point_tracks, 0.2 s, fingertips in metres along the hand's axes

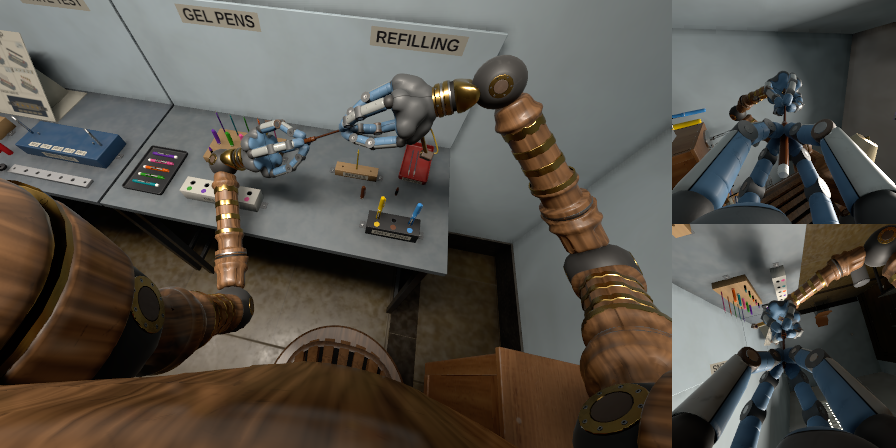R 28 -210 593, -88 10 47, -47 1 -88, 0, tips 0 -9 179, 9 0 179, 0 11 179, -10 0 179. L -85 -196 657, 87 -6 -50, -22 -94 -26, 6, tips 0 13 178, 13 0 178, 0 -13 179, -13 0 178. Camera 771, 0 -48 -87
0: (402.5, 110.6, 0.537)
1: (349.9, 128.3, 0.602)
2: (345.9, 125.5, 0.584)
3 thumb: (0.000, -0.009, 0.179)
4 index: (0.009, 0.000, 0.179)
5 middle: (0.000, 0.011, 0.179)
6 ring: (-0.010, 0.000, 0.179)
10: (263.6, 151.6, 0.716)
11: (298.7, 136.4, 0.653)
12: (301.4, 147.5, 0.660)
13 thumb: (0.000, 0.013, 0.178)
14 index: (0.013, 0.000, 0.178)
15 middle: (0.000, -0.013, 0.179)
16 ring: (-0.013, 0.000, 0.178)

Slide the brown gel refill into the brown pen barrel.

0: (388.9, 115.0, 0.551)
1: (339.0, 131.8, 0.616)
2: (334.8, 129.1, 0.599)
3 thumb: (0.000, -0.002, 0.175)
4 index: (-0.004, -0.001, 0.172)
5 middle: (0.000, 0.000, 0.173)
6 ring: (0.003, -0.001, 0.172)
10: (263.5, 151.5, 0.717)
11: (298.9, 137.7, 0.654)
12: (301.0, 146.1, 0.660)
13 thumb: (-0.001, 0.006, 0.174)
14 index: (0.003, 0.000, 0.173)
15 middle: (-0.001, -0.002, 0.174)
16 ring: (-0.002, 0.000, 0.171)
